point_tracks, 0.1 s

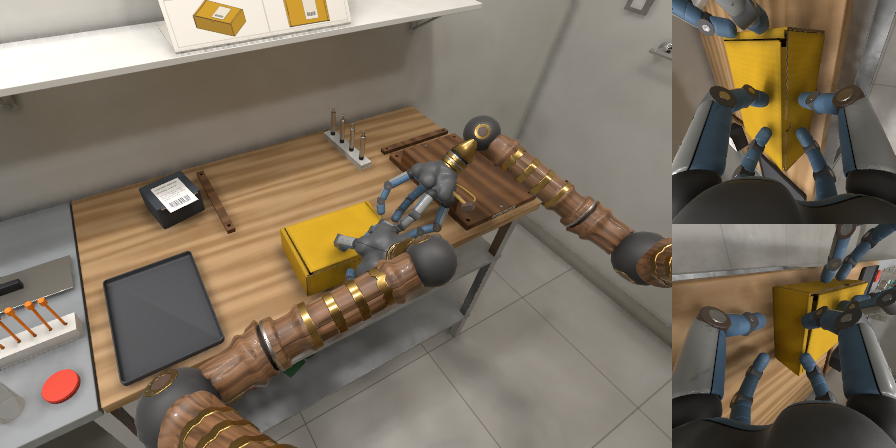R 156 -7 974, -64 71 29, -76 -64 -10, 77, tips 0 -47 179, 47 0 179, 1 49 179, -48 0 179. L 56 71 878, -33 5 94, 84 46 27, 64, tips 0 41 179, 42 0 179, 0 -42 179, -44 -1 179. Base. Camera 1607, 3 -70 -72
0: (430.8, 184.9, 0.939)
1: (411.2, 232.6, 0.979)
2: (382.5, 207.9, 0.970)
3: (0.000, -0.047, 0.179)
4: (0.047, 0.000, 0.179)
5: (0.001, 0.049, 0.179)
6: (-0.048, 0.000, 0.179)
10: (383.5, 256.4, 0.765)
11: (374.8, 262.5, 0.889)
12: (344.2, 246.2, 0.867)
13: (0.000, 0.041, 0.179)
14: (0.042, 0.000, 0.179)
15: (0.000, -0.042, 0.179)
16: (-0.044, -0.001, 0.179)
base: (0.000, 0.000, 0.000)

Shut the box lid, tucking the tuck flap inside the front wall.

0: (429.2, 186.9, 0.942)
1: (408.5, 232.7, 0.982)
2: (383.8, 212.3, 0.976)
3: (0.000, -0.048, 0.179)
4: (0.051, -0.003, 0.180)
5: (-0.010, 0.038, 0.176)
6: (-0.047, 0.000, 0.179)
10: (382.7, 260.3, 0.773)
11: (374.3, 265.9, 0.897)
12: (344.1, 250.0, 0.875)
13: (0.000, 0.042, 0.179)
14: (0.041, 0.001, 0.178)
16: (-0.042, 0.000, 0.179)
